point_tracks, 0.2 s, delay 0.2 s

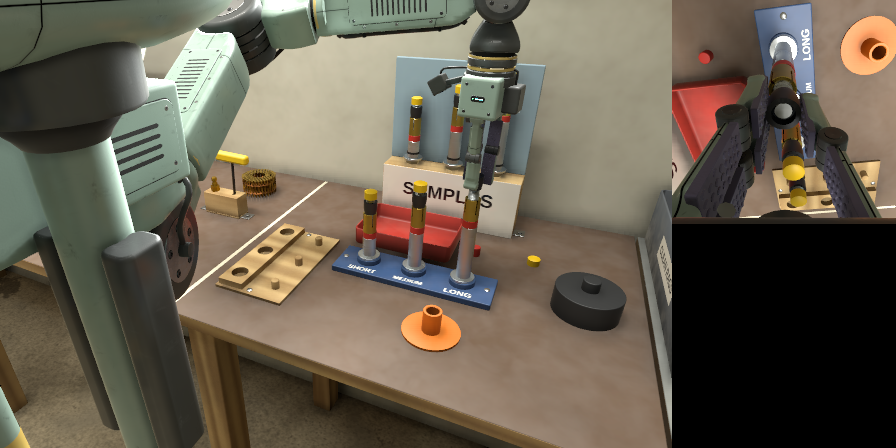R 210 -75 713, 0 88 47, -54 39 -74, 21. Base. Camera 1236, -1 -88 -47
0: (486.2, 92.6, 0.657)
1: (478.8, 168.9, 0.729)
2: (470.1, 177.6, 0.698)
base: (0.000, 0.000, 0.000)

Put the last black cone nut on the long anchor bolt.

0: (485.3, 99.6, 0.662)
1: (475.9, 177.0, 0.725)
2: (471.7, 181.3, 0.710)
